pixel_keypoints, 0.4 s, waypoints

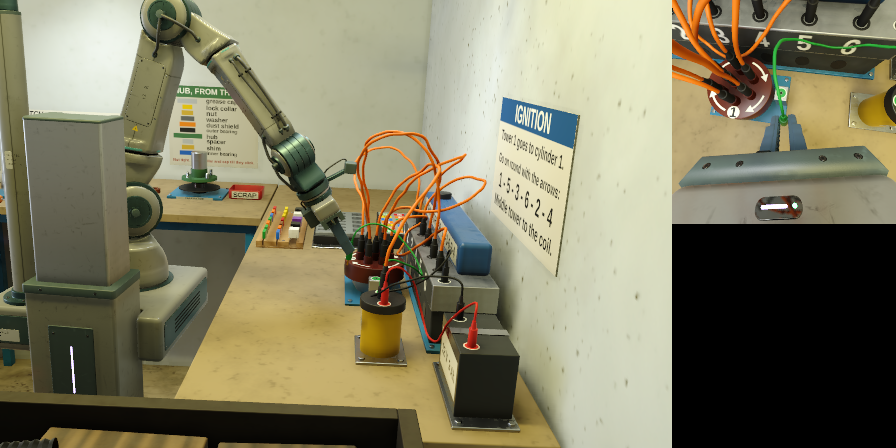R 23 46 1293, 48 81 33, 21 27 -94, 12. Base. Camera 512, 4 -97 -26

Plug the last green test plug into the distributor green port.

R501482504531540508534545517 B500500500
